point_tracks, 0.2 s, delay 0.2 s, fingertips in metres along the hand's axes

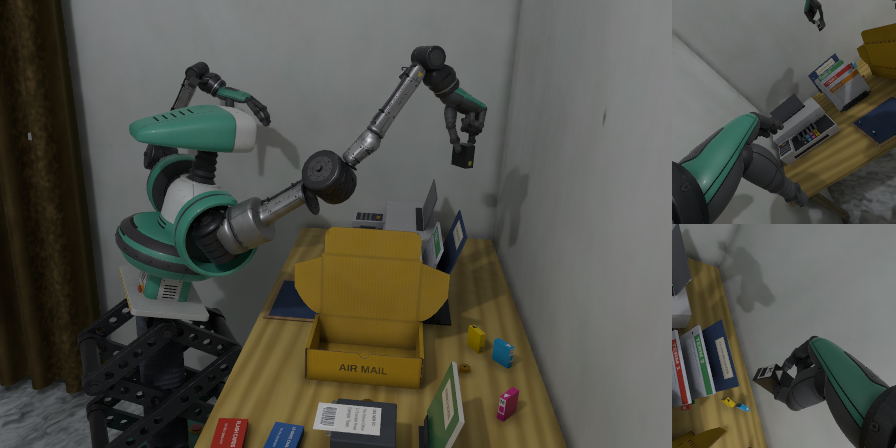R 292 -178 1401, 8 98 15, 85 -15 51, 9, tips 15 30 124, 16 64 125, 6 45 63, -10 42 56, -22 42 51. L -268 -295 1867, 27 92 27, -95 21 24, 96, tips 15 12 123, 21 -106 124, 4 -106 125, -13 -107 122, -28 -104 102. Base. Camera 1534, 3 -94 -33
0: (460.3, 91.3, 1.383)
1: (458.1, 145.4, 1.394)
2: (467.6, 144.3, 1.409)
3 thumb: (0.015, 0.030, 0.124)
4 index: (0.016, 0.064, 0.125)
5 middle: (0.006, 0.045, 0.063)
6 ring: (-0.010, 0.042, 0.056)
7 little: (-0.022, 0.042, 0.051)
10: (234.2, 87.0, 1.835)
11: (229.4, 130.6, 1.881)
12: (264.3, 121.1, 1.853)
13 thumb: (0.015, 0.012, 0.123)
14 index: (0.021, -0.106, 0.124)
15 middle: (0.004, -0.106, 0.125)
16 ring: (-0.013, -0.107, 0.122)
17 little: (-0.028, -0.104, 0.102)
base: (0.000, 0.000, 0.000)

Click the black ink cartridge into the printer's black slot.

0: (434.8, 84.4, 1.487)
1: (436.2, 134.6, 1.503)
2: (441.2, 133.7, 1.516)
3 thumb: (0.016, 0.042, 0.121)
4 index: (0.016, 0.054, 0.122)
10: (234.2, 87.0, 1.835)
11: (229.5, 130.6, 1.881)
12: (264.3, 121.1, 1.853)
